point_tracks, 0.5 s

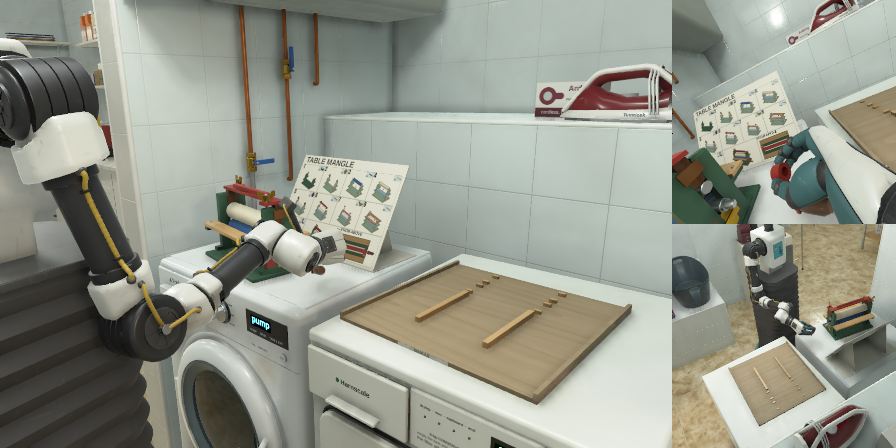R -44 50 1155, -31 18 93, 90 -27 35, 16, tips 15 31 124, 24 61 125, 6 63 125, -10 43 56, -22 42 50. Base. Camera 1306, -2 -97 -26
0: (331.7, 236.0, 1.043)
1: (309.4, 246.3, 1.148)
2: (323.3, 241.9, 1.161)
3: (0.015, 0.031, 0.124)
4: (0.024, 0.061, 0.125)
5: (0.006, 0.063, 0.125)
6: (-0.010, 0.043, 0.056)
7: (-0.022, 0.042, 0.050)
base: (0.000, 0.000, 0.000)

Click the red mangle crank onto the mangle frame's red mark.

0: (325.3, 243.6, 1.072)
1: (298.0, 244.2, 1.172)
2: (305.0, 239.9, 1.181)
3: (0.017, 0.054, 0.115)
4: (0.022, 0.050, 0.121)
5: (0.006, 0.051, 0.120)
6: (-0.010, 0.042, 0.056)
7: (-0.021, 0.042, 0.051)
